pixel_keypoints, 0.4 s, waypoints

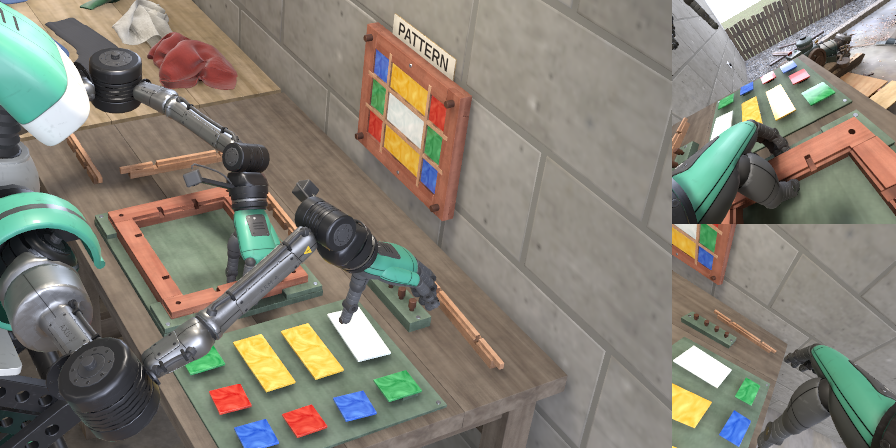R 67 113 1541, -4 76 64, 90 -26 36, 96, tips 15 -12 123, 21 106 124, 4 106 125, -13 107 122, -28 104 102. L -163 111 1827, -26 85 46, -48 -53 70, 33, tips 15 -22 125, 24 -69 125, 7 -69 125, -10 -43 56, -22 -42 51. Base. Camera 1159, 7 -82 -57

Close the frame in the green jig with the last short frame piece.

R590526548546633546616603545 L418507500398588497407607503t503478494i498513496m500509497r500500500l500500500 B500500500
